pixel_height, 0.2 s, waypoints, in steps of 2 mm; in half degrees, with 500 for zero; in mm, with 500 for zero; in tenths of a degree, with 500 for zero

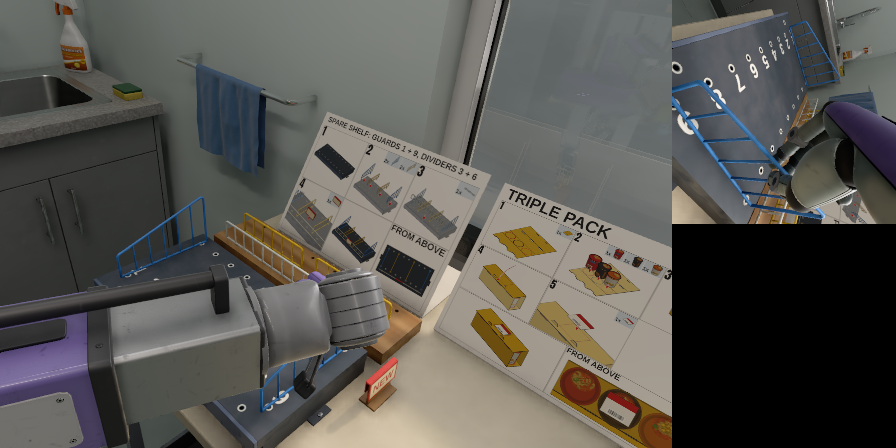R 14 502 508, 33 85 40, -76 -1 64, 0, tips 15 41 122, 24 55 121, 7 54 122, -8 30 73, -18 31 66. Base. Camera 1474, 4 53 85, 100 -8 0

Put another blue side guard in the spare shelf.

R317332486500500500501t500498500i500501500m500501500r500500499l500500499
